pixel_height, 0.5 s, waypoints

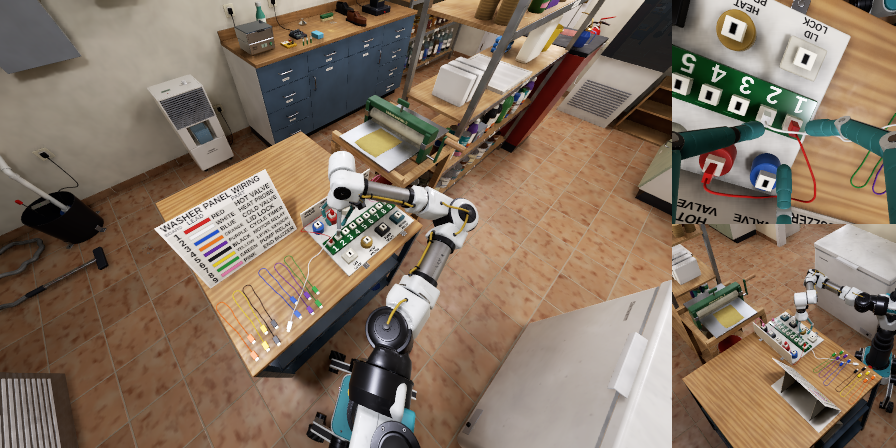R 3 755 492, -5 100 -4, -84 -6 -54, 45, tips 0 -28 199, 26 15 199, -25 14 199. Base. Head -71 56. Camera 900, 0 83 56, 100 0 0

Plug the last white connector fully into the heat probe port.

R327239159470580501499t500500500i498499500m500500500 B500500500
